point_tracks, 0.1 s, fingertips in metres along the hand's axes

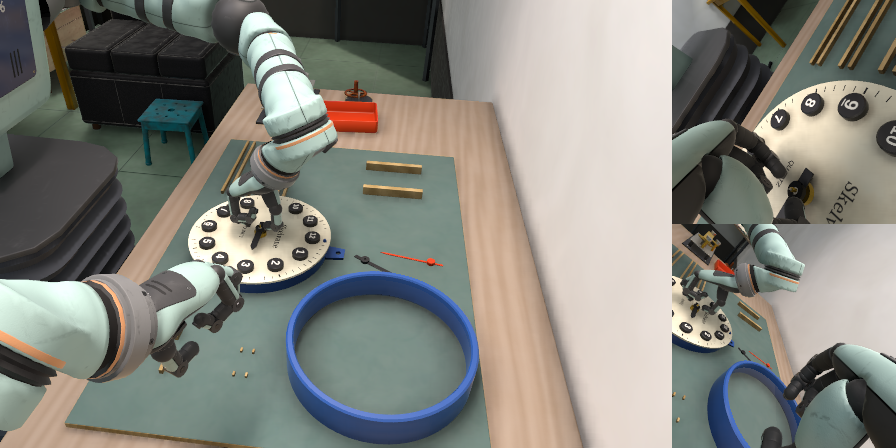R -105 94 448, 16 61 78, 55 -70 44, 17, tips 14 18 90, 14 60 92, 5 37 62. L -116 8 776, 7 83 55, 92 16 -35, 11, tips 14 -23 91, 15 -56 92, 5 -36 62. Base. Camera 520, 3 -80 -60
0: (152.0, 253.9, 0.355)
1: (197.3, 350.9, 0.440)
2: (226.0, 316.2, 0.457)
3 thumb: (0.014, 0.018, 0.090)
4 index: (0.014, 0.060, 0.092)
5 middle: (0.005, 0.037, 0.062)
10: (243.7, 155.0, 0.710)
11: (266.0, 230.0, 0.771)
12: (247.7, 226.5, 0.782)
13 thumb: (0.014, -0.023, 0.091)
14 index: (0.015, -0.056, 0.092)
15 middle: (0.005, -0.036, 0.062)
base: (0.000, 0.000, 0.000)

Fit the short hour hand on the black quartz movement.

0: (152.0, 253.7, 0.355)
1: (197.3, 350.8, 0.440)
2: (225.9, 316.2, 0.457)
3 thumb: (0.013, 0.018, 0.090)
4 index: (0.013, 0.060, 0.092)
10: (244.1, 155.4, 0.708)
11: (267.3, 228.4, 0.773)
12: (247.0, 226.9, 0.779)
13 thumb: (0.014, -0.022, 0.091)
14 index: (0.015, -0.055, 0.092)
15 middle: (0.005, -0.037, 0.062)
